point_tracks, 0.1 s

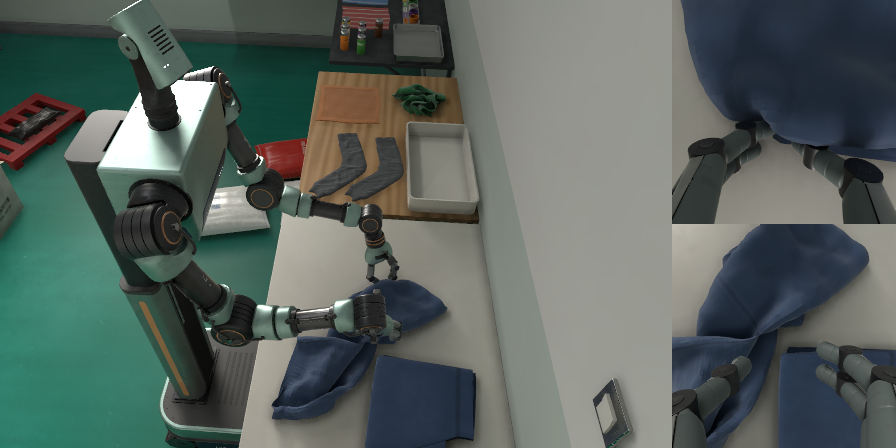R 109 283 1334, 15 38 92, 99 1 -16, 59, tips 0 -39 145, 12 38 147, -12 37 147. L 153 180 1611, 22 83 51, -86 41 -31, 19, tips 0 15 146, 12 -14 147, -12 -28 146. Base. Camera 1336, 1 -67 -74
0: (373.3, 322.2, 1.224)
1: (361.7, 330.6, 1.340)
2: (392.1, 331.9, 1.327)
3: (0.000, -0.039, 0.145)
4: (0.012, 0.038, 0.147)
5: (-0.012, 0.037, 0.147)
10: (376.7, 249.5, 1.550)
11: (378.3, 283.0, 1.605)
12: (388.6, 277.4, 1.617)
13: (0.000, 0.015, 0.146)
14: (0.012, -0.014, 0.147)
15: (-0.012, -0.028, 0.146)
base: (0.000, 0.000, 0.000)

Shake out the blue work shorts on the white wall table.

0: (373.5, 322.1, 1.224)
1: (361.8, 330.6, 1.340)
2: (392.2, 331.8, 1.327)
5: (-0.012, 0.038, 0.147)
10: (376.5, 250.2, 1.552)
11: (378.8, 283.1, 1.608)
12: (387.2, 278.6, 1.618)
13: (0.000, 0.009, 0.146)
14: (0.012, -0.008, 0.147)
15: (-0.012, -0.030, 0.147)
